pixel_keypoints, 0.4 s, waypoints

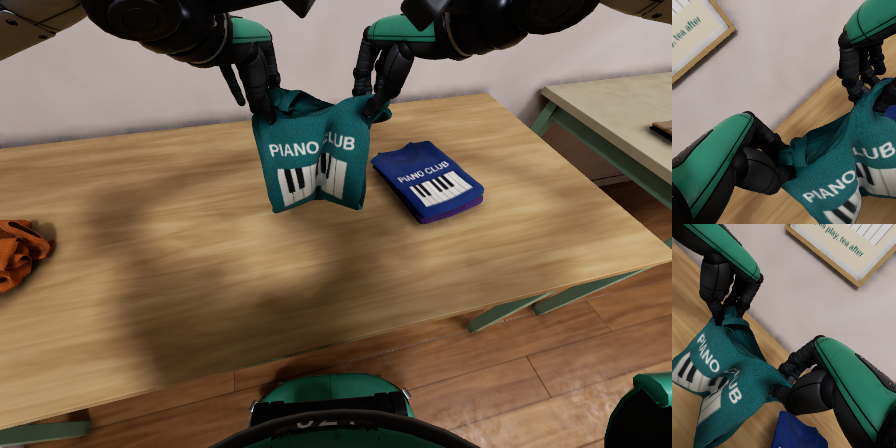R 47 -173 359, -22 43 88, -52 -81 27, 4, tips 21 39 124, 21 59 127, 5 56 124, -13 51 122, -28 53 109. L -92 -168 358, 8 41 91, -6 91 -41, 4, tips 13 -34 125, 22 -52 126, 2 -53 127, -13 -49 123, -28 -49 109. Base. Camera 463, 1 -59 -81

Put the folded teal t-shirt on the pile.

R582167521543324512534311506t501542474i498471486m500490495r500500499l500499500 L411180462441339477442325473t509452473i496528486m503516491r501502499l500500500 B500500500
